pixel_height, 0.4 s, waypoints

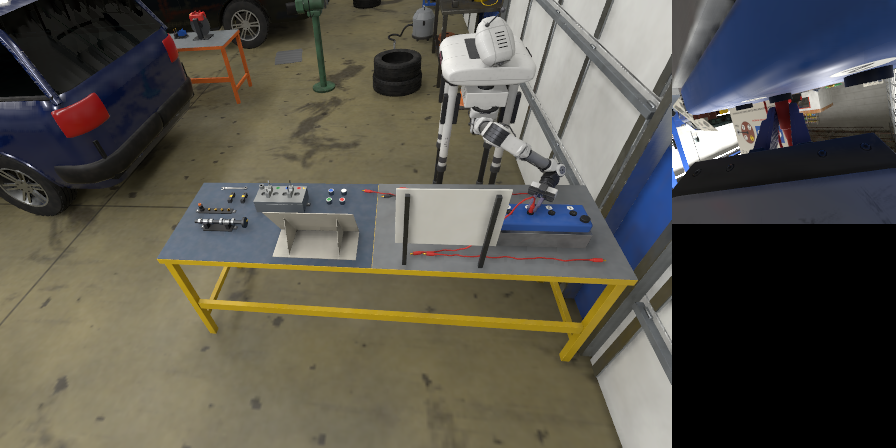R 782 1187 1243, -62 39 -68, 74 0 -68, 16. Base. Camera 1356, -7 69 72, 100 10 0

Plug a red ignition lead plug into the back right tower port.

R531207171499500500514 B500500500
